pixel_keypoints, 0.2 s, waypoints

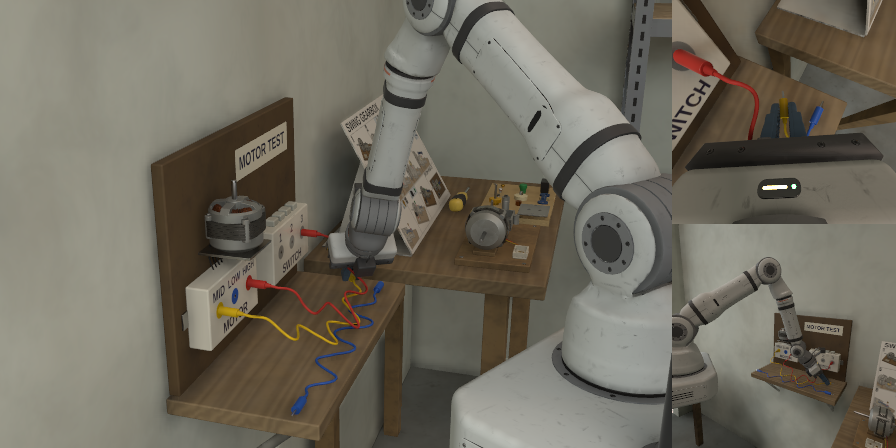R 28 88 1508, -15 48 86, 97 -8 21, 12. Base. Camera 619, -1 -94 -33

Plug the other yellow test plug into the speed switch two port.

R532498496508548494518545494
